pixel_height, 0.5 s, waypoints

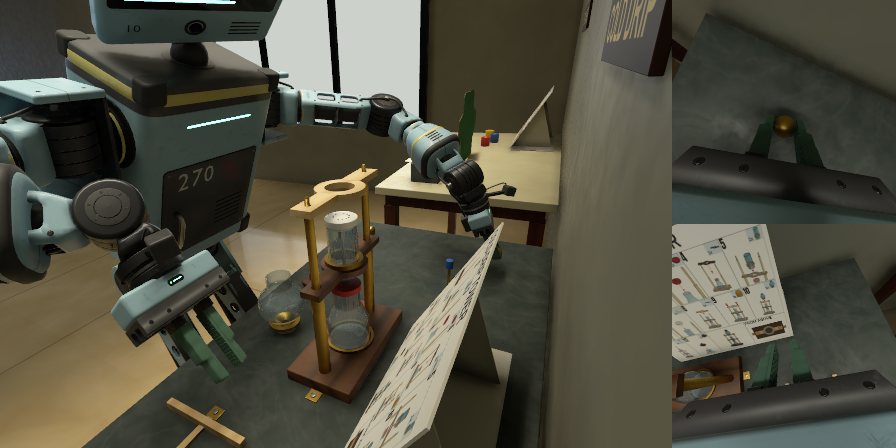R -146 298 322, 56 77 -32, -51 1 -86, 18. L 374 457 836, 40 90 -14, -33 -1 -94, 28. Base. Camera 519, -3 39 92, 100 7 0

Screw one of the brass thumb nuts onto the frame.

R225362222 L470214201500512500472
